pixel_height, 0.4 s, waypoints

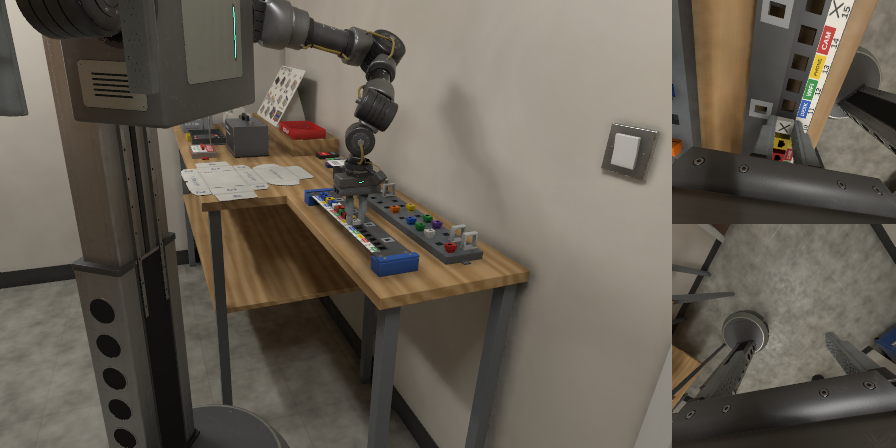R -161 32 310, 0 100 0, -24 0 -97, 110. L 65 430 1115, 0 100 0, -93 0 -37, 22. Base. Camera 479, 1 37 93, 100 -3 0

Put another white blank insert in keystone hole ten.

R085083447 L355214061500500500515 B500500500
